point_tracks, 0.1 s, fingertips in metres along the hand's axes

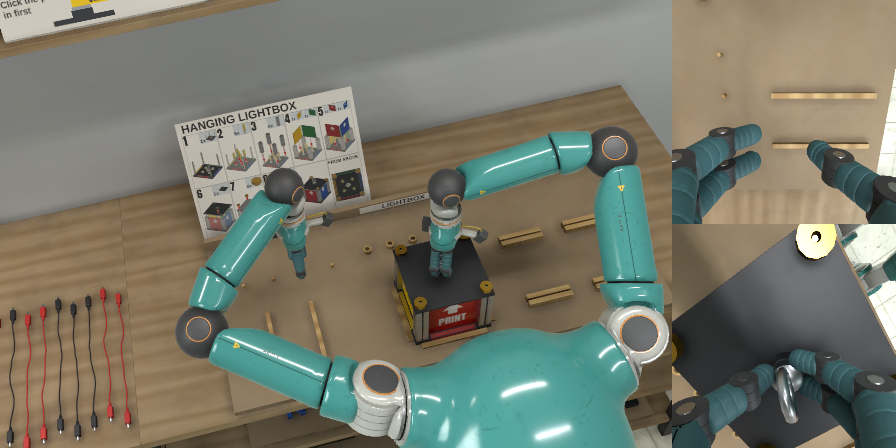R 225 81 1696, 8 63 77, -30 75 -59, 12, tips 0 -15 145, 12 12 146, -12 17 146. L -76 80 1681, 8 63 77, 18 76 -63, 34, tips 0 26 146, 12 -25 147, -12 -25 146. Base. Camera 1549, -8 -63 -77
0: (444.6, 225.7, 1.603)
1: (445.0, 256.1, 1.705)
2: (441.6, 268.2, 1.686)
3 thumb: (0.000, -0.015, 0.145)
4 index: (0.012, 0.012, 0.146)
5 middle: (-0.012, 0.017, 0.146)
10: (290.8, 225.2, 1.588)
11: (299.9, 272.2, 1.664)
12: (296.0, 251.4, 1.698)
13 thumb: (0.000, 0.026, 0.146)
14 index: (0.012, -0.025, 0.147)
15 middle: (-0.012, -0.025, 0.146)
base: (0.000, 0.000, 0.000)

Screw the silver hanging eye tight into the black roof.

0: (443.9, 224.9, 1.602)
1: (444.6, 258.0, 1.700)
2: (440.7, 265.0, 1.689)
3 thumb: (0.000, 0.008, 0.133)
4 index: (0.012, -0.004, 0.138)
5 middle: (-0.012, -0.001, 0.139)
10: (290.7, 225.3, 1.588)
11: (299.8, 272.2, 1.664)
12: (295.9, 251.5, 1.698)
14 index: (0.012, -0.025, 0.146)
